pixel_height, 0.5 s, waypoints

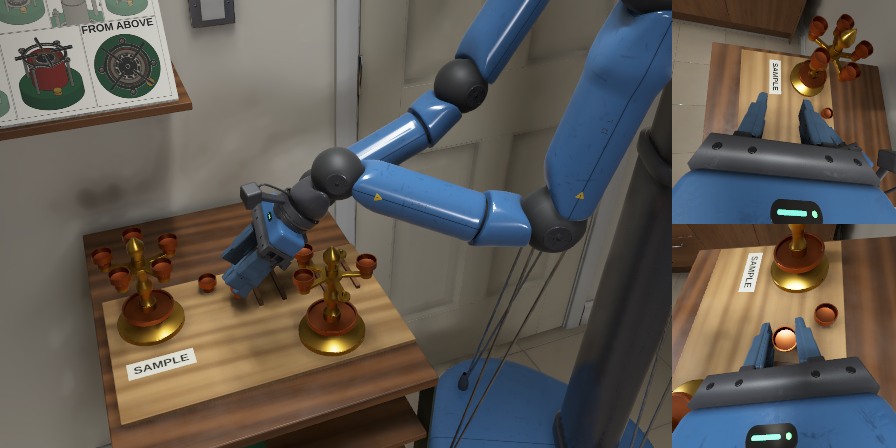R -177 789 909, -65 61 -45, -57 0 82, 32. L -154 658 794, -70 71 -8, -22 -10 97, 45. Base. Camera 845, 0 59 81, 100 0 0

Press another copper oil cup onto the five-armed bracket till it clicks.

R270224163492492515490 L234266189500500500500 B500500500
